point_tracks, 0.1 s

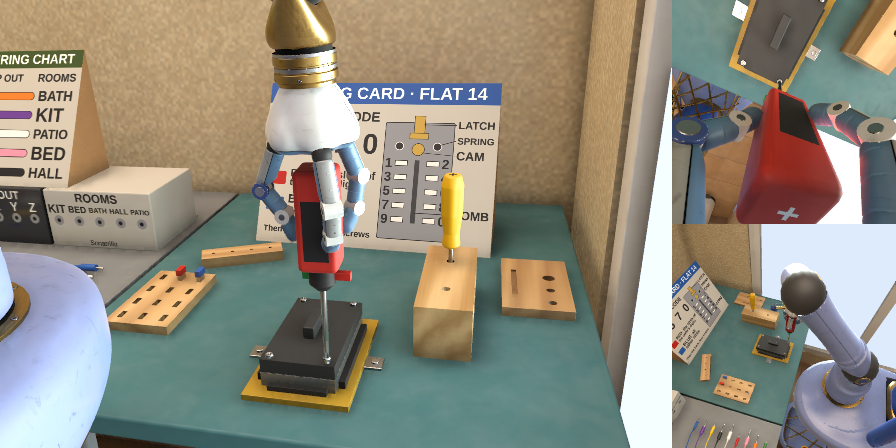R -15 6 635, 8 92 38, 96 3 -29, 42, tips 0 -28 145, 28 16 146, -21 15 145. Base. Camera 1197, -4 -93 -36
0: (309.2, 112.4, 0.590)
1: (292.0, 228.0, 0.644)
2: (350.2, 230.3, 0.626)
3: (0.000, -0.028, 0.145)
4: (0.028, 0.016, 0.146)
5: (-0.021, 0.015, 0.145)
base: (0.000, 0.000, 0.000)

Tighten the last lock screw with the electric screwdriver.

0: (309.4, 114.7, 0.590)
1: (298.7, 230.3, 0.643)
2: (343.4, 232.0, 0.629)
3: (0.000, -0.001, 0.132)
4: (-0.011, -0.005, 0.121)
5: (0.011, -0.005, 0.123)
